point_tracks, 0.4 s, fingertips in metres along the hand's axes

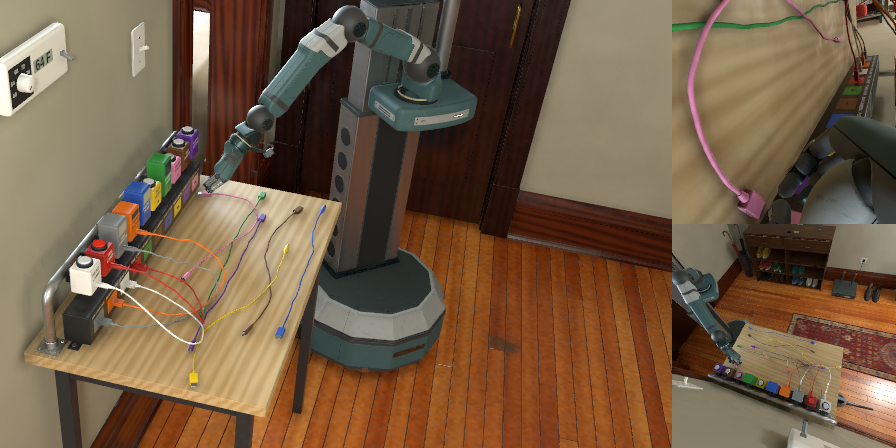R -352 -104 2241, -66 49 57, -21 62 -76, 0, tips 18 36 106, 19 57 108, 7 43 74. Base. Camera 1216, 11 -83 -55
0: (232.7, 162.0, 2.172)
1: (208.4, 183.1, 2.248)
2: (206.0, 187.3, 2.233)
3 thumb: (0.018, 0.036, 0.106)
4 index: (0.019, 0.057, 0.108)
5 middle: (0.007, 0.043, 0.074)
base: (0.000, 0.000, 0.000)

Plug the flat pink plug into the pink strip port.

0: (231.3, 161.6, 2.172)
1: (207.1, 182.7, 2.249)
2: (204.7, 186.9, 2.233)
3 thumb: (0.018, 0.035, 0.107)
4 index: (0.019, 0.059, 0.108)
